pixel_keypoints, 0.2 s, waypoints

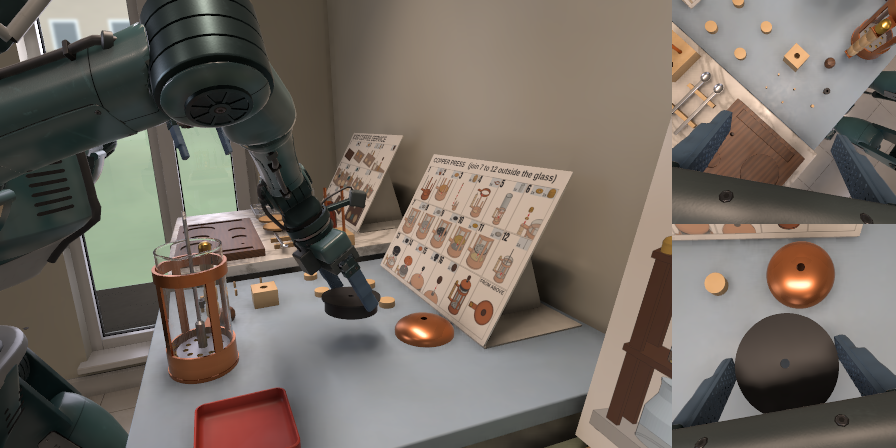R 25 110 698, 46 79 40, 49 14 -86, 95. L -290 -164 968, 36 93 -6, -68 21 -70, 98. Base. Camera 367, -6 -97 -24

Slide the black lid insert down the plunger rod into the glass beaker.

R465427421458526417518534477 L353317501347394500393386500 B500500500
